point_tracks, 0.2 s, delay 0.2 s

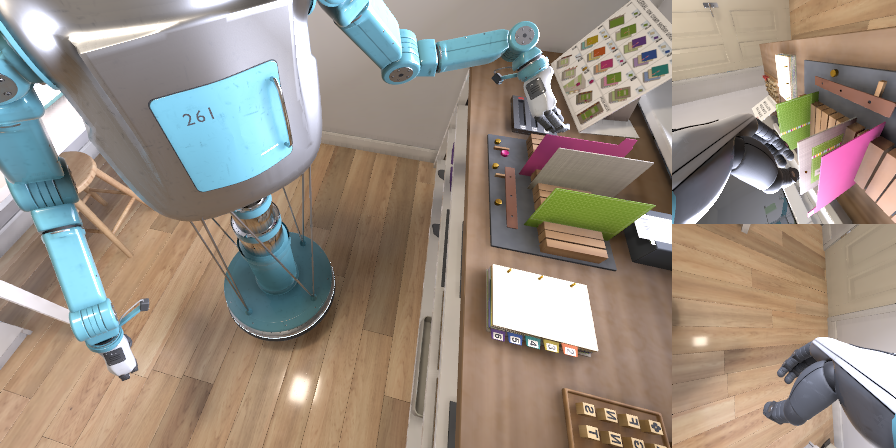R -533 328 796, -45 20 87, 27 96 -8, 40, tips 15 19 125, 21 74 125, 4 75 126. L 554 -250 771, 82 43 38, 24 -86 46, 12, tips 15 -33 124, 21 -60 125, 5 -61 126. Base. Camera 1464, 0 -55 -84
0: (119.7, 359.7, 0.691)
1: (124.4, 339.5, 0.798)
2: (129.6, 362.7, 0.794)
3: (0.015, 0.019, 0.125)
4: (0.021, 0.074, 0.125)
5: (0.004, 0.075, 0.126)
10: (530.8, 93.7, 0.724)
11: (557.9, 117.9, 0.778)
12: (559.1, 127.0, 0.763)
13: (0.015, -0.033, 0.124)
14: (0.021, -0.060, 0.125)
15: (0.005, -0.061, 0.126)
base: (0.000, 0.000, 0.000)

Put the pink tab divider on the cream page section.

0: (119.6, 359.6, 0.691)
1: (124.3, 339.3, 0.798)
2: (129.5, 362.7, 0.794)
4: (0.021, 0.074, 0.126)
10: (532.3, 97.4, 0.749)
11: (558.6, 122.4, 0.800)
12: (560.4, 130.6, 0.783)
13: (0.014, -0.033, 0.124)
15: (0.004, -0.060, 0.125)
